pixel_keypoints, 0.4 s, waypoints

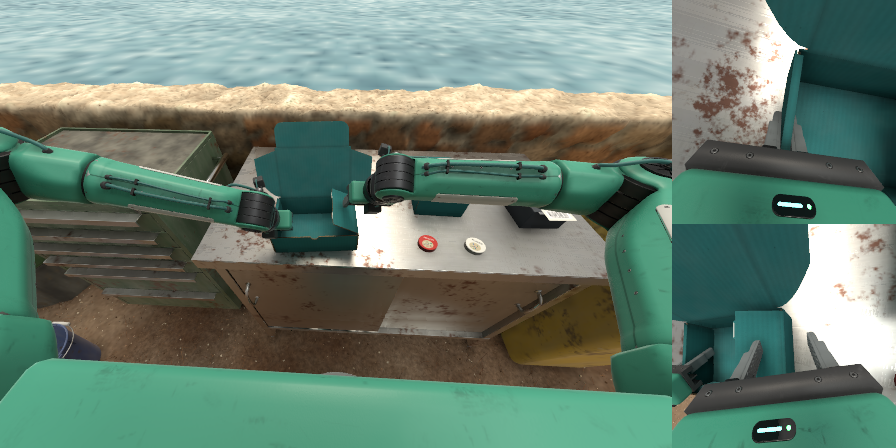R 64 -57 620, -22 14 97, 98 1 22, 66. L -171 8 673, -1 16 99, 100 -3 2, 9. Base. Head 3 49. Camera 1436, 0 -66 -75

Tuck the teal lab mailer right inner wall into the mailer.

R527463532503478533524479521 L432496509446504508440505508 B500500500
